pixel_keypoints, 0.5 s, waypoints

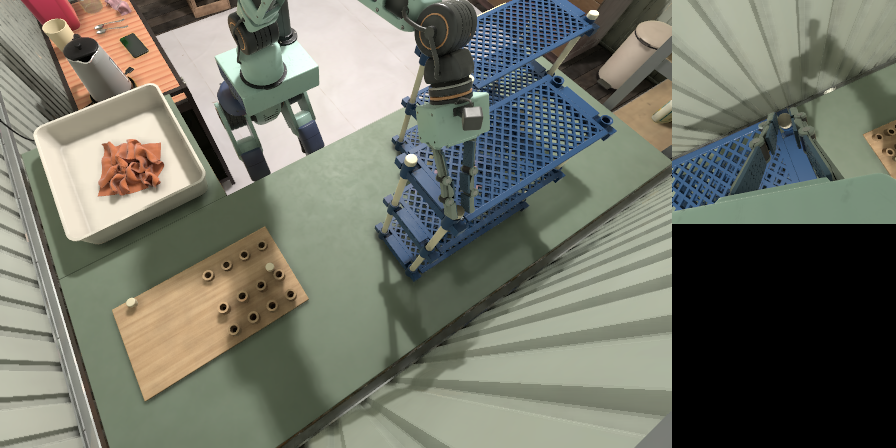R 221 -37 599, 23 86 45, -93 34 -16, 22. Base. Camera 1738, 1 -41 -91

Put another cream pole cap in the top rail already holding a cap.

R613392546620480547611485553 B500500500
